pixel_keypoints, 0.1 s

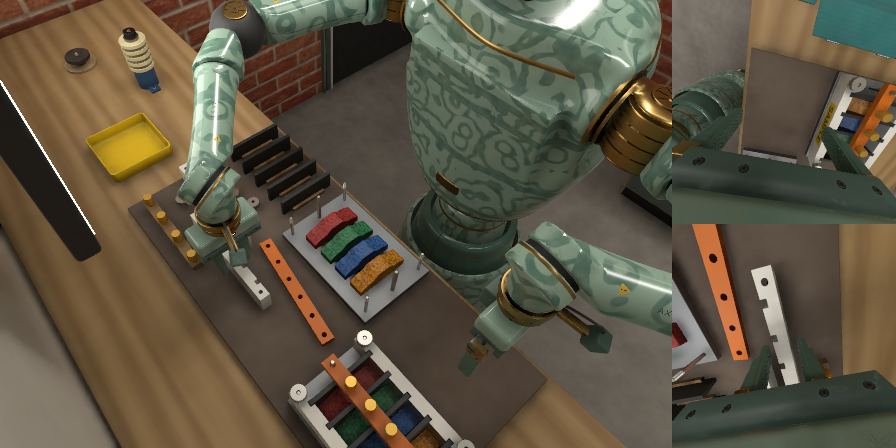R -183 64 858, -1 57 82, -76 53 -37, 36. L 222 162 670, -1 57 82, -77 52 -37, 110. Base. Camera 1597, 1 -57 -82

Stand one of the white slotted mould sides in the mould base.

R385494500406544495389559505 B500500500
